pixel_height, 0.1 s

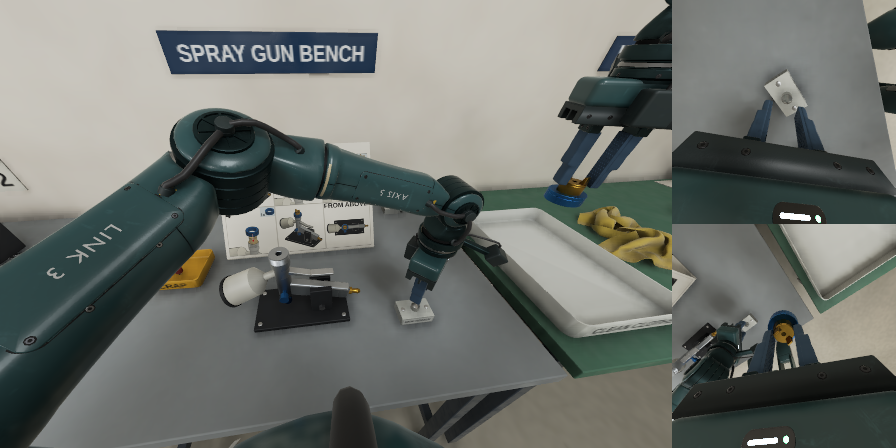R 356 140 305, -1 100 0, 96 1 -27, 28. L 171 378 285, 0 100 0, -61 0 -79, 32. Base. Camera 455, 0 60 80, 100 0 0

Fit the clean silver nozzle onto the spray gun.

R578175316500500500473 L417297057500500499497 B500500500
